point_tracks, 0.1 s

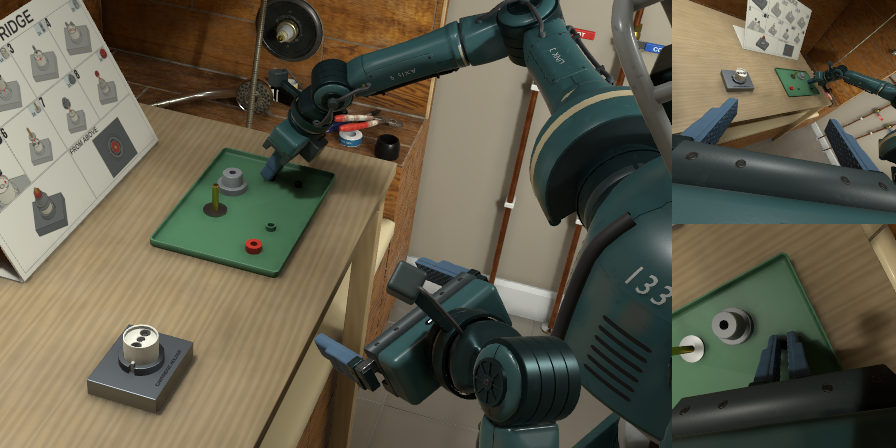R -103 -88 1594, -47 56 68, 51 -46 73, 10. L 40 76 891, -47 -17 86, 77 -55 31, 110. Base. Camera 870, 9 -82 -57
0: (304.5, 121.9, 1.512)
1: (265.9, 172.4, 1.583)
2: (276.4, 164.5, 1.605)
10: (455.1, 344.5, 0.787)
11: (432.1, 266.5, 0.911)
12: (323.1, 349.9, 0.871)
base: (0.000, 0.000, 0.000)

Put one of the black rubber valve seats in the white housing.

0: (304.6, 119.4, 1.508)
1: (266.3, 169.8, 1.580)
2: (276.0, 162.5, 1.600)
